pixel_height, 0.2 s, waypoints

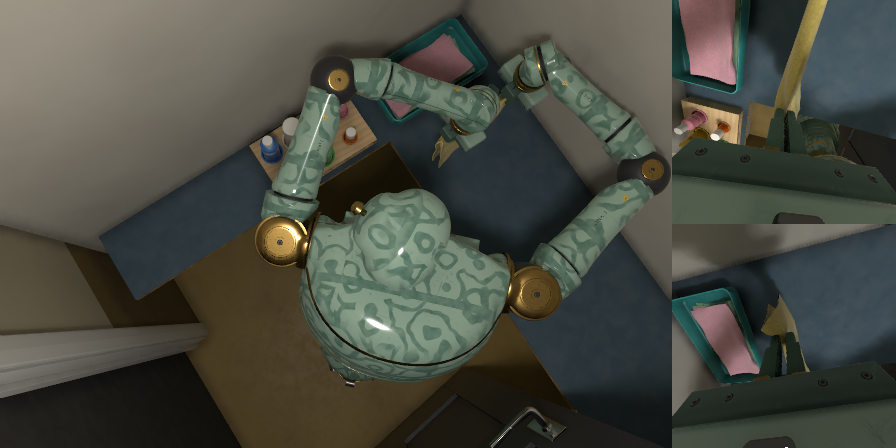R 416 1284 507, -3 100 5, 56 6 -82, 8. L 275 1284 413, -4 100 6, 56 8 -83, 3. Base. Camera 1472, 1 99 16, 100 -1 0

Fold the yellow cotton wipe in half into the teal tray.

R502087191507500505497 L444124191506500504497 B500500500
